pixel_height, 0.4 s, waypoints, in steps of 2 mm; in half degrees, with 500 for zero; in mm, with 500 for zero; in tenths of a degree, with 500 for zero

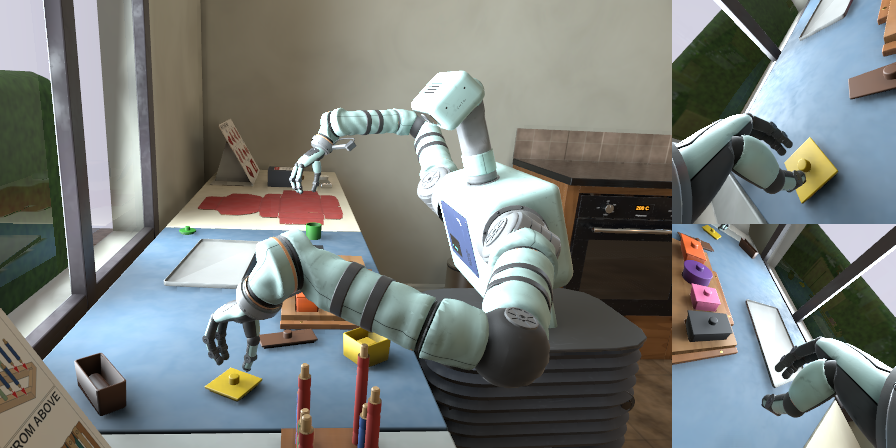R -68 275 1372, 0 100 -1, -83 -1 -56, 32, tips 13 17 105, 20 61 106, 6 62 105. L -133 398 673, 0 100 0, 89 0 -46, 32, tips 13 -17 104, 20 -62 105, 5 -61 105. Base. Camera 1247, 1 26 97, 100 -5 0

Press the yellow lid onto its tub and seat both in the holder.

R306188486500500500501t500500500i500500500m500500500 L233372412500500500487t501488498i499507499m500507498 B500500500
